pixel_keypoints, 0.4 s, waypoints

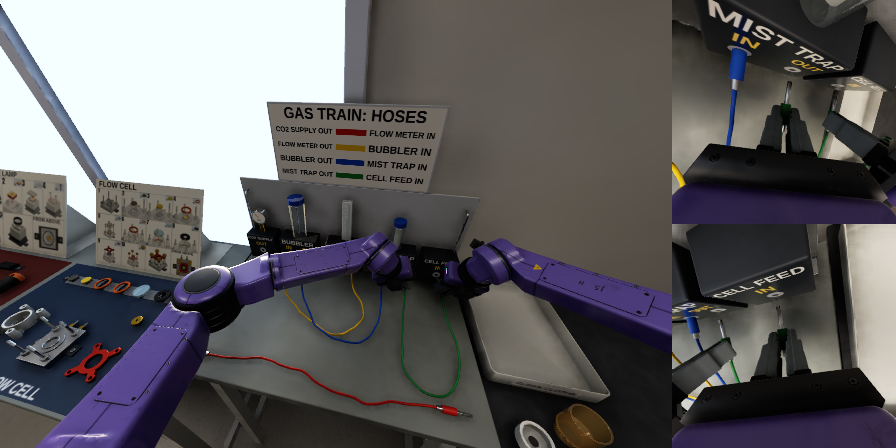R 295 183 626, -14 52 84, 95 31 -3, 12. L 192 173 643, 49 53 69, 87 -27 -40, 12. Base. Camera 1425, 0 -82 -57

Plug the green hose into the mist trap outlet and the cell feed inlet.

R629567530599587525606590525 L552557528568581528562583520 B500500500
